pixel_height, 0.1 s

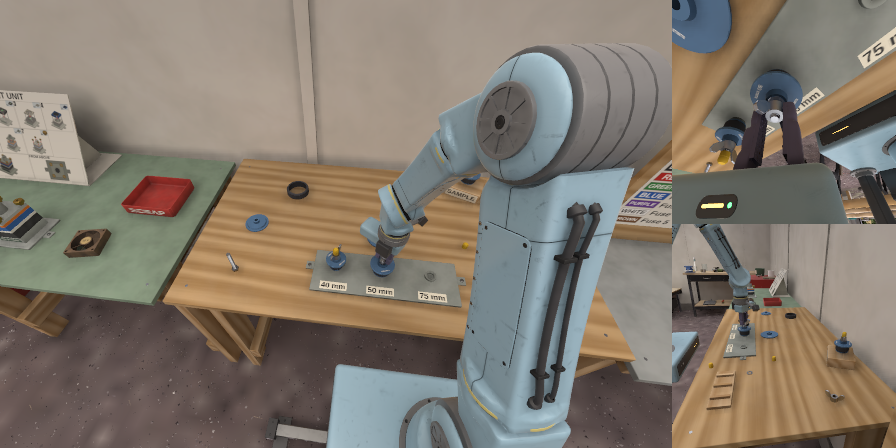R 127 575 386, 0 100 0, 76 0 -66, 19. Base. Camera 653, 0 76 66, 100 0 0

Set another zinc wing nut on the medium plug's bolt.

R386258078500517500481 B500500500
